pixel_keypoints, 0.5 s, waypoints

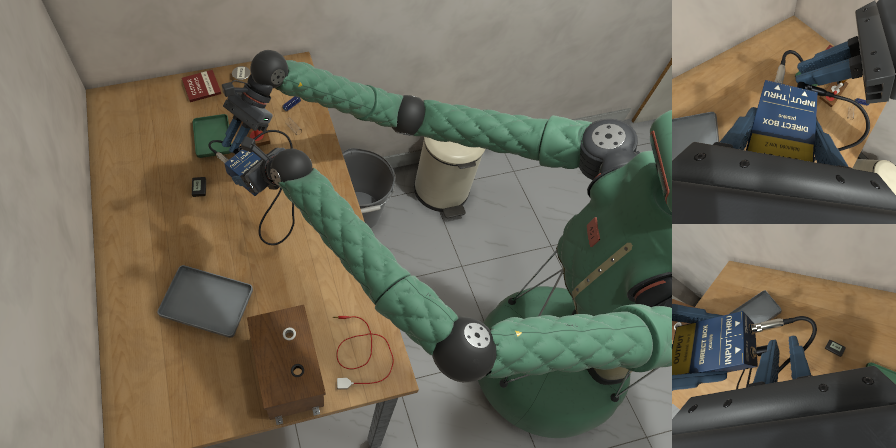R -259 -194 1474, -49 81 32, -74 -58 34, 15. L -206 -129 1432, -54 -7 84, 68 -63 39, 70. Camera 1457, 1 -52 -86

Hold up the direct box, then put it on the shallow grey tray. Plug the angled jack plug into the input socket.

R420322496405394495393380496 L436417501425403499400432502
